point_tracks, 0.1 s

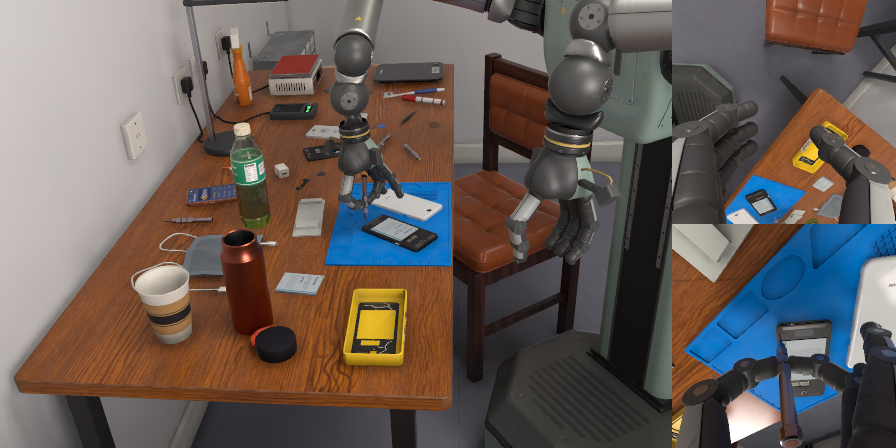R 62 -38 1487, 16 89 44, 69 -41 60, 5, tips 0 -13 129, 23 81 144, 0 10 131, -23 81 144. L 289 34 1012, -8 90 42, -91 10 -40, 52, tips 0 36 145, 23 -34 146, 0 -34 146, -23 -34 146. Base. Camera 770, -8 -87 -49
0: (356.6, 150.2, 1.434)
1: (360.9, 207.0, 1.479)
2: (368.9, 202.1, 1.494)
3: (0.000, -0.013, 0.129)
4: (0.023, 0.081, 0.144)
5: (0.000, 0.010, 0.131)
6: (-0.023, 0.081, 0.144)
10: (559.7, 167.3, 0.962)
11: (520.3, 250.6, 0.998)
12: (561.6, 244.5, 1.027)
13: (0.000, 0.036, 0.145)
14: (0.023, -0.034, 0.146)
15: (0.000, -0.034, 0.146)
16: (-0.023, -0.034, 0.146)
base: (0.000, 0.000, 0.000)

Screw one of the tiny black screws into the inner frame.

0: (355.6, 148.9, 1.432)
1: (361.8, 205.2, 1.478)
2: (366.7, 200.9, 1.493)
3: (0.000, 0.008, 0.112)
4: (0.023, 0.082, 0.144)
5: (0.000, -0.023, 0.099)
6: (-0.023, 0.082, 0.144)
10: (559.7, 167.2, 0.962)
11: (520.3, 250.4, 0.998)
12: (561.5, 244.4, 1.027)
15: (0.000, -0.034, 0.147)
16: (-0.023, -0.034, 0.147)
